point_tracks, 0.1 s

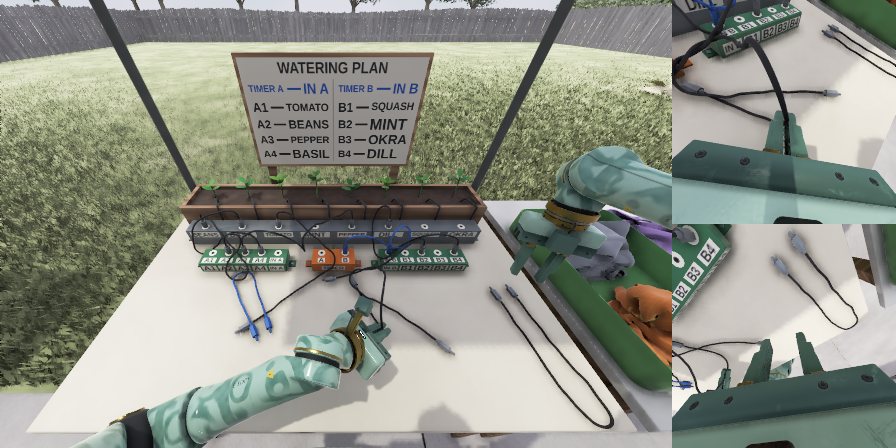R 402 100 468, -11 86 49, 90 29 -32, 34. L 104 237 500, 64 13 76, 59 55 -59, 4. Base. Head 0 43. Camera 574, 0 -73 -68
0: (562.1, 221.2, 0.409)
1: (512.5, 266.4, 0.477)
2: (542.7, 275.7, 0.460)
10: (350.0, 344.3, 0.409)
11: (385.8, 333.8, 0.493)
12: (378.0, 324.7, 0.507)
base: (0.000, 0.000, 0.000)
head: (-0.002, 0.750)

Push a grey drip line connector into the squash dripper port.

0: (562.0, 221.2, 0.409)
1: (512.4, 266.4, 0.477)
2: (542.6, 275.7, 0.460)
10: (354.1, 353.1, 0.397)
11: (385.7, 336.0, 0.489)
12: (378.6, 328.9, 0.499)
